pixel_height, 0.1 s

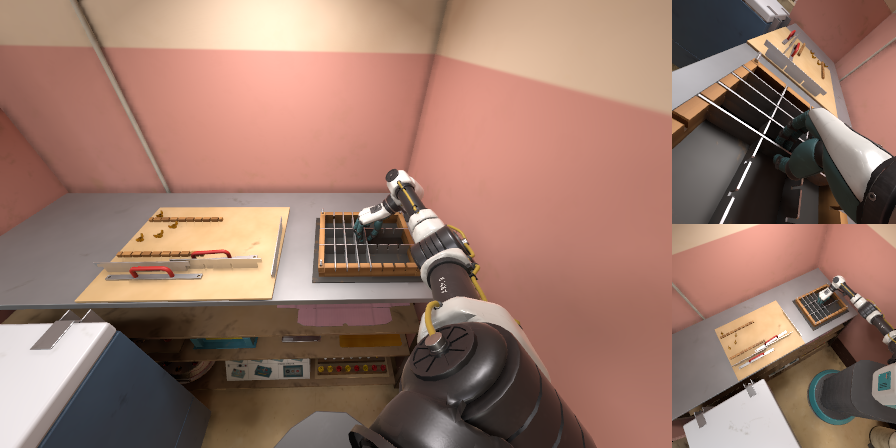R 117 583 631, -10 100 0, -99 -10 -3, 12, tips 15 33 124, 23 61 125, 6 60 125, -10 40 63, -22 39 57. Base. Head -45 38. Camera 630, 1 64 77, 100 -2 0

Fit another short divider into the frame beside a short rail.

R365236050500500500501t500500500i500499500m500500500r500500501l500500500 B500500500
